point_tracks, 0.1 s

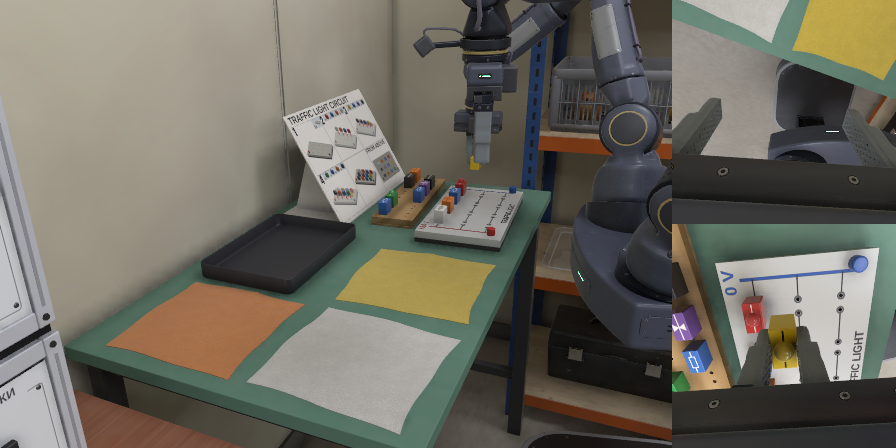R 356 -165 1531, 4 93 37, 91 12 -39, 21. L 216 -119 897, 5 93 36, 20 -37 91, 110. Base. Camera 550, -4 -93 -37
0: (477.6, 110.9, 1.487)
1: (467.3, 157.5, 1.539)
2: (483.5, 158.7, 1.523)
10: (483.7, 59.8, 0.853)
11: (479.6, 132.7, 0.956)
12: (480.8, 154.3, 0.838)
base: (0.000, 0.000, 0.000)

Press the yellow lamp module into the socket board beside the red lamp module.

0: (484.1, 121.4, 1.491)
1: (477.9, 167.9, 1.539)
2: (485.8, 168.5, 1.531)
10: (483.5, 59.8, 0.854)
11: (479.3, 132.8, 0.956)
12: (480.5, 154.3, 0.838)
